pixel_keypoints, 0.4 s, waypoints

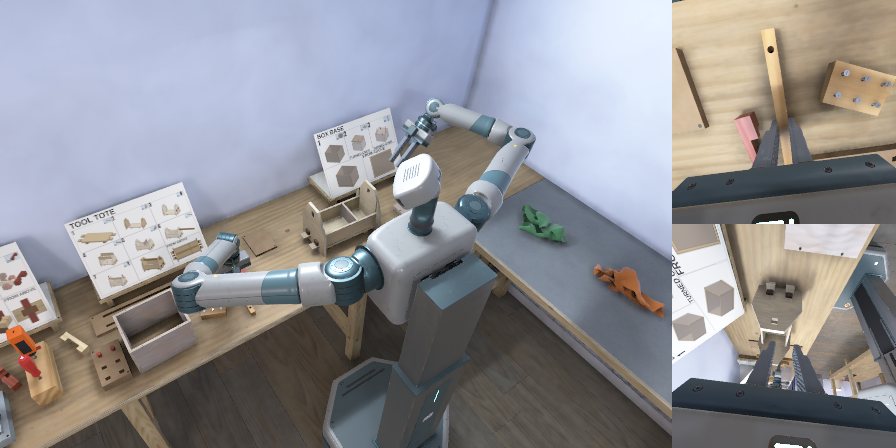R 243 -253 1885, -56 77 30, 53 62 -58, 32. L -386 247 1806, -2 70 71, -84 38 -40, 17. Base. Camera 2342, 3 -70 -71

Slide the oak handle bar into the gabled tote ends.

R561378491539408494549421490 L396554485397586488402583484 B500500500
